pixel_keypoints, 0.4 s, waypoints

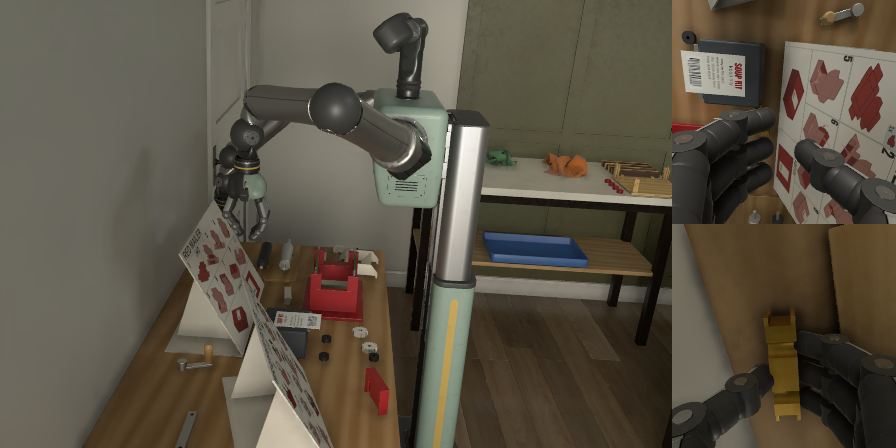R -409 72 2264, -28 89 37, 95 31 -4, 12, tips 0 -15 143, 23 15 146, 0 15 147, -23 15 147. L -213 14 1643, -5 93 36, -100 -6 1, 14, tips 0 17 145, 23 -15 146, 0 -15 146, -23 -15 146. Base. Camera 909, 6 -93 -35

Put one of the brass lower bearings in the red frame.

R390461481380508484385511482t500533479i500480491m500479490r500479491 L411436500402507500420508500t500501500i500500500m500500500r500499500 B500500500
